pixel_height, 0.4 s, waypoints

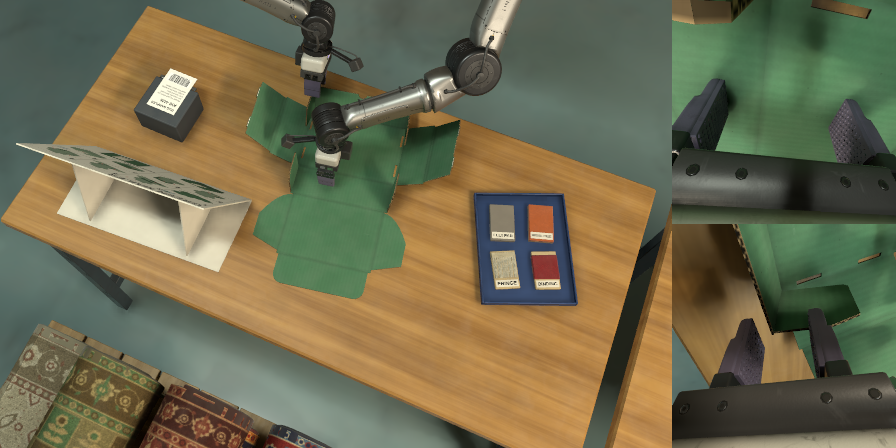R -67 1365 947, -8 95 -31, -23 -32 -92, 42. L -28 1434 771, 0 100 0, 24 0 97, 94. Base. Camera 1449, -1 92 39, 100 1 0

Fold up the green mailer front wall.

R325096082502500499500 L332163007500500500501 B500500500
